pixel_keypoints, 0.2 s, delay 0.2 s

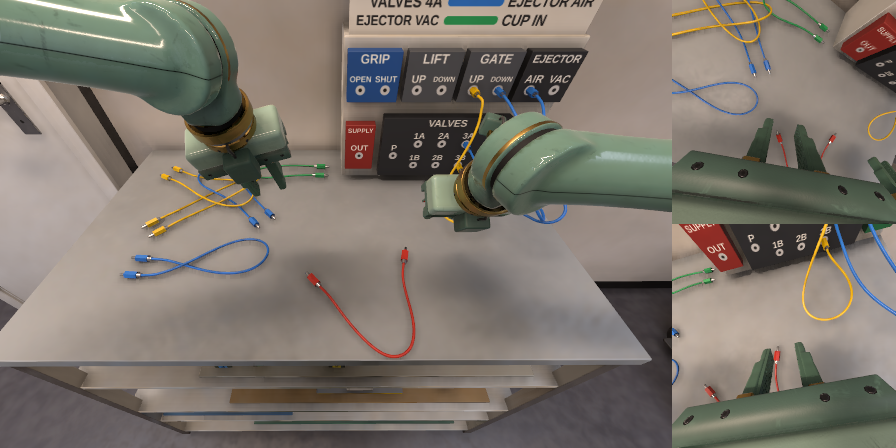R 175 -20 463, -1 16 99, 100 -1 1, 31. L -105 -61 426, 12 37 92, 97 -26 -3, 31. Base. Head 0 46. Camera 1285, 0 -69 -72

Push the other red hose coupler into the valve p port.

R607491609567507583596508582 L469480554480503565450518537 B500500500 E500500
